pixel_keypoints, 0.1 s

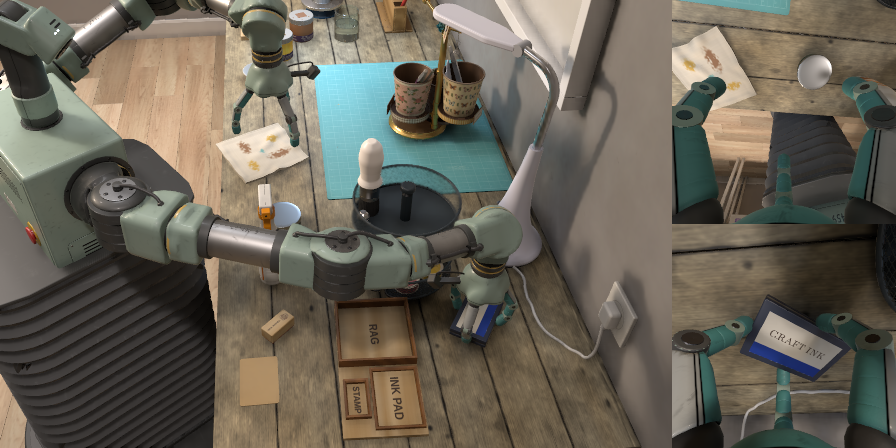R 266 183 1304, 0 72 69, 47 -61 64, 76, tips 0 -44 146, 41 23 146, -41 23 146. L -134 -210 1434, -1 72 69, 65 53 -54, 132, tips 0 74 147, 64 -37 147, -64 -37 147. Base. Camera 1065, 0 -72 -69

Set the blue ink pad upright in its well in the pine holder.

R648568466632657470645611465t500514497i479489496m521489496 L432276500455372503417328497t500492500i491505500m509505500 B500500500
